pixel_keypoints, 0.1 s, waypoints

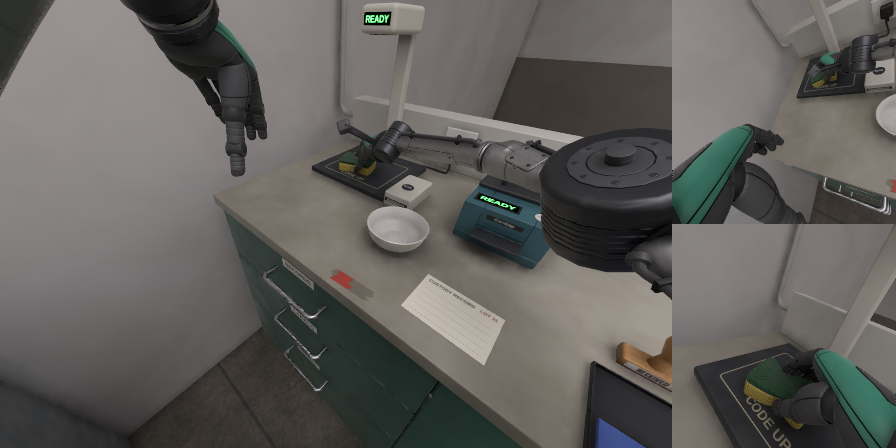R 61 -164 698, -31 45 84, 21 -83 52, 42, tips 15 41 126, 21 98 125, 4 98 125, -13 97 121, -27 96 107. L -113 -102 319, -1 78 62, 5 62 -78, 96, tips 15 12 123, 21 -106 124, 4 -106 125, -13 -107 122, -28 -104 102. Camera 344, 1 -78 -62

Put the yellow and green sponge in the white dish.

R551370491529426497531408487t502508498i500498501m500498500r500499500l500500500 L389207503402411502423360502
